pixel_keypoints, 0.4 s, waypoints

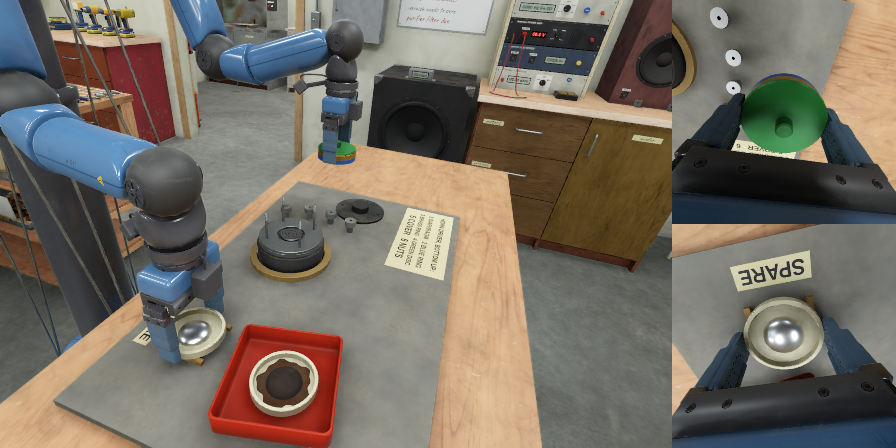R -200 144 511, -7 85 52, 33 -47 81, 85. L 2 -165 824, -7 85 52, 33 -47 82, 85. Base. Camera 1287, 7 -85 -52

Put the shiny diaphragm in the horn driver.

R342537485331682490378607485 L504307499506380495493399504 B500500500
